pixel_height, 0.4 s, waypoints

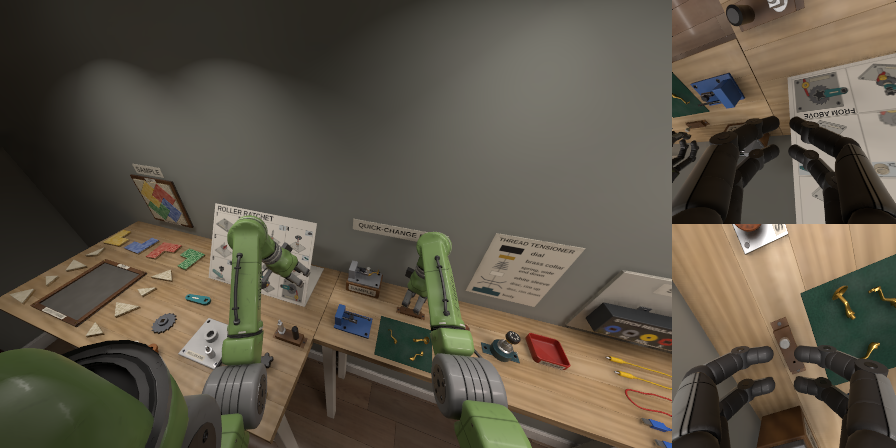R 264 654 452, 0 100 0, -62 0 -79, 19, tips 19 -17 130, 18 18 130, -18 18 130, -18 -18 131. L -119 548 475, 33 90 29, -80 10 59, 10, tips 18 13 147, 18 -13 147, -18 -13 146, -18 13 147. Base. Camera 705, 0 59 81, 100 0 0

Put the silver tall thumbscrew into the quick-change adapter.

R412307026501500500501t500500500i500501500m500500500r500500500 L297275157500500500501t500500500i500500500m500500500r500500499 B500500500
